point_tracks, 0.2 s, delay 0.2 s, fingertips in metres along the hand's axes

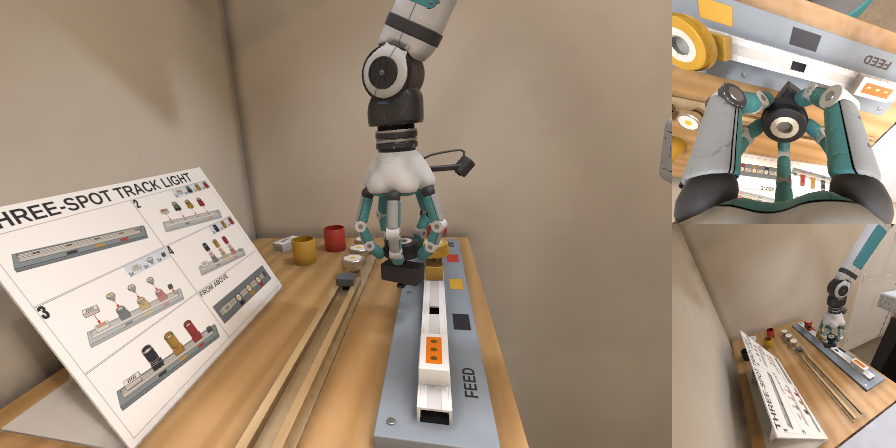R 101 37 572, 9 96 25, -81 21 -55, 50, tips 0 -33 146, 32 -10 146, 20 27 146, -19 27 146, -31 -10 146. Base. Camera 318, -8 -97 -25
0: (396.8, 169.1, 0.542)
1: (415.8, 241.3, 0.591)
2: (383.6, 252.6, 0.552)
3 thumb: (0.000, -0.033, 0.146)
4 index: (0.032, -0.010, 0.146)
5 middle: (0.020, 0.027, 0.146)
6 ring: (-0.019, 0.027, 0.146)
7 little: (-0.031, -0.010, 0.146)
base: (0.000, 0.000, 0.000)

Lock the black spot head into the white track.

0: (419.9, 173.4, 0.526)
1: (429.8, 247.4, 0.577)
2: (414.3, 259.0, 0.535)
3 thumb: (0.000, -0.009, 0.134)
4 index: (0.000, 0.001, 0.128)
5 middle: (0.001, 0.001, 0.129)
6 ring: (0.002, 0.002, 0.128)
7 little: (-0.002, 0.000, 0.130)
